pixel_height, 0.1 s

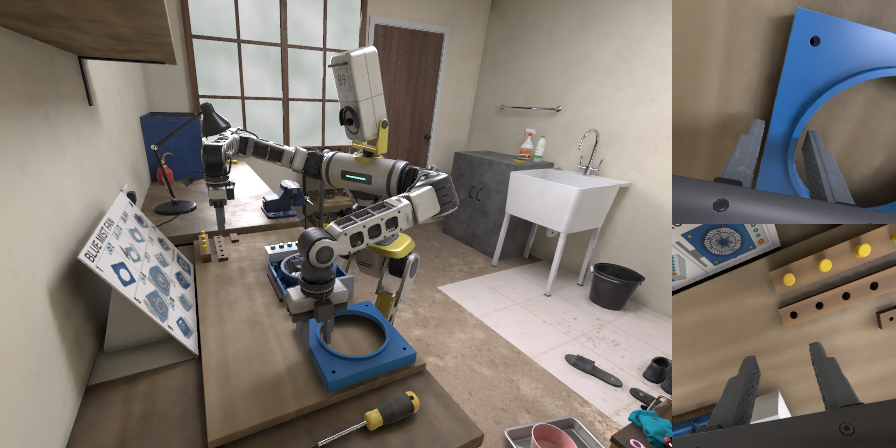R -342 364 917, 0 100 0, -29 0 96, 46. L -26 457 521, 0 100 0, 91 0 41, 36. Base. Camera 514, 1 36 93, 100 -3 0

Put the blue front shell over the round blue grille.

L315340053
